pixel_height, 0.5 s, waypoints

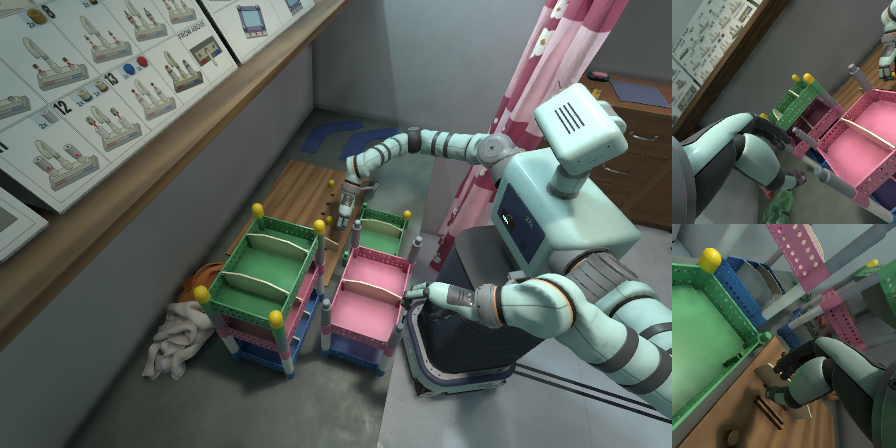R 47 832 712, -15 99 -3, -30 -7 -95, 19, tips 13 23 105, 20 55 106, 5 55 106. L 175 546 264, -28 96 8, 90 29 -34, 38, tips 12 -14 104, 20 -65 105, 6 -65 105. Base. Camera 935, 2 76 65, 100 -3 0

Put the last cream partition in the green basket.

R316231090504502512499t500500500i500501500m500500500 L421309388500500500501t500500500i500500500m500500500 B500500500
